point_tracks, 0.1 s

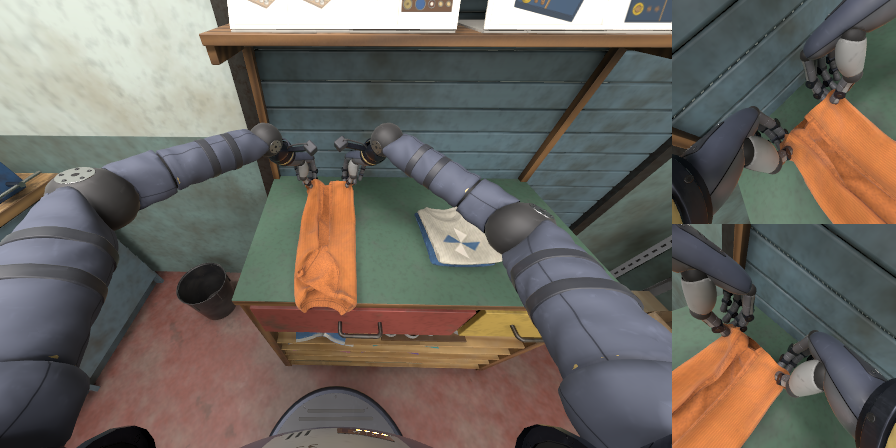R 36 -131 711, -20 70 69, -25 -72 65, 1, tips 16 41 123, 21 56 125, 4 57 125, -12 52 121, -28 54 109. L -81 -126 711, 15 70 69, -35 69 -63, 0, tips 17 -43 121, 22 -59 125, 4 -58 124, -13 -54 122, -28 -56 109. Base. Head 0 47. Camera 1332, 0 -68 -73
0: (356.5, 146.6, 0.628)
1: (347.3, 183.8, 0.704)
2: (345.4, 179.9, 0.717)
3: (0.016, 0.041, 0.123)
4: (0.021, 0.056, 0.125)
5: (0.004, 0.057, 0.125)
6: (-0.012, 0.052, 0.121)
7: (-0.028, 0.054, 0.109)
10: (299.7, 147.9, 0.628)
11: (308.2, 185.2, 0.705)
12: (310.9, 181.5, 0.717)
13: (0.017, -0.043, 0.121)
14: (0.022, -0.059, 0.125)
15: (0.004, -0.058, 0.124)
16: (-0.013, -0.054, 0.122)
17: (-0.028, -0.056, 0.109)
base: (0.000, 0.000, 0.000)
head: (-0.002, 0.819)

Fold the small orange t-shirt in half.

0: (357.1, 143.5, 0.608)
1: (347.6, 181.9, 0.685)
2: (345.8, 178.0, 0.697)
3: (0.016, 0.043, 0.122)
4: (0.021, 0.053, 0.124)
5: (0.004, 0.055, 0.124)
10: (297.8, 144.9, 0.608)
11: (307.2, 183.4, 0.685)
12: (309.9, 179.6, 0.698)
13: (0.017, -0.051, 0.118)
14: (0.021, -0.050, 0.122)
15: (0.004, -0.056, 0.123)
16: (-0.013, -0.055, 0.122)
